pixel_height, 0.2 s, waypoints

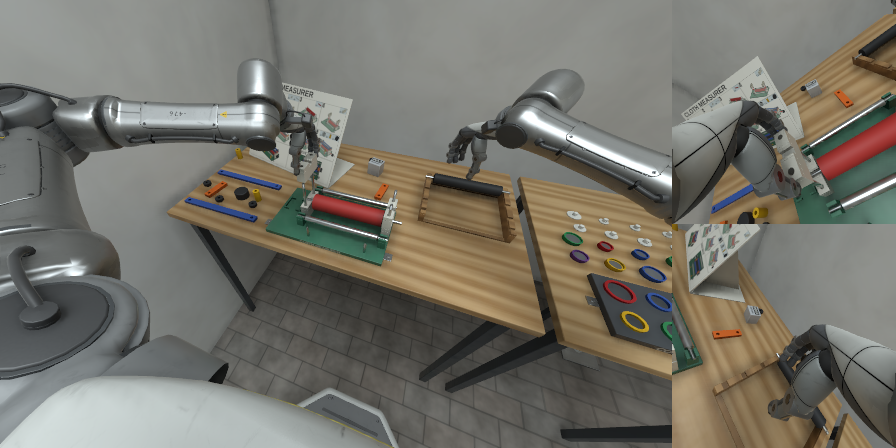R 339 357 544, 0 100 0, -16 0 99, 64, tips 12 11 134, 25 91 136, 7 91 136, -11 92 131. L -82 347 553, 1 100 0, -34 0 -94, 78, tips 11 -5 134, 26 -99 135, 7 -99 135, -11 -47 60. Base. Camera 540, 0 73 68, 100 0 0

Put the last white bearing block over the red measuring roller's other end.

R460165183500500500501t500500500i500500500m500500500r500500500 L304162189500500499486t501461494i499521499m499520498r500501500 B500500500
